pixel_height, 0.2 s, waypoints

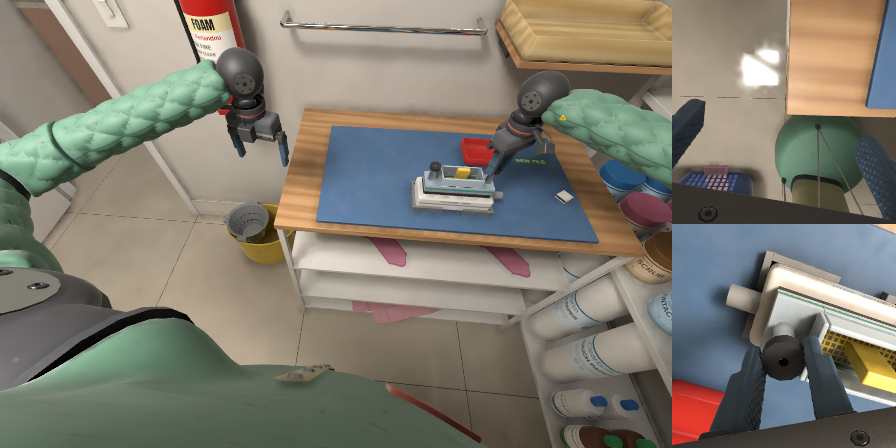R 427 540 555, 0 100 0, -90 0 -45, 28. L -186 496 553, 0 100 0, 96 0 -29, 110. Base. Camera 693, 0 82 57, 100 0 0

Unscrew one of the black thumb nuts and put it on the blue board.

R495167153500441500490 L262155198500500500500 B500500500
